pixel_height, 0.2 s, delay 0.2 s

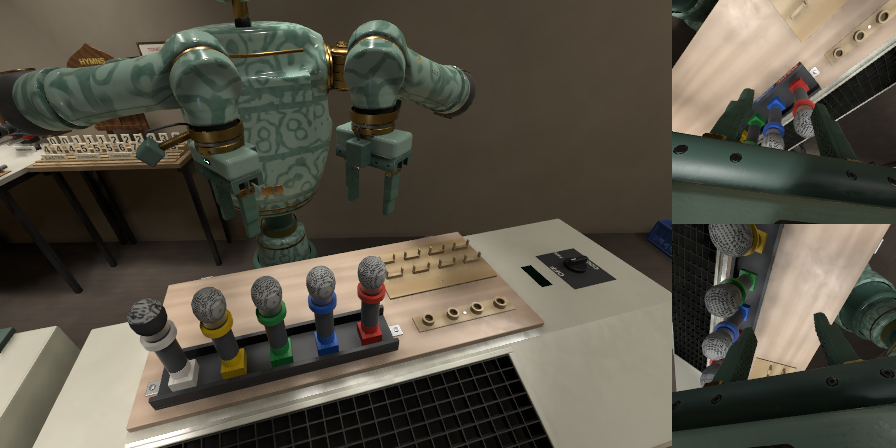R -163 265 394, 0 100 -1, -72 0 70, 63. L 49 265 444, 0 100 0, 74 0 -67, 63. Base. Camera 523, -2 58 82, 100 4 0

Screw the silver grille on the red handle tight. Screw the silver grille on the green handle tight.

R238217260501500500500 L369197260501500500500 B500500500
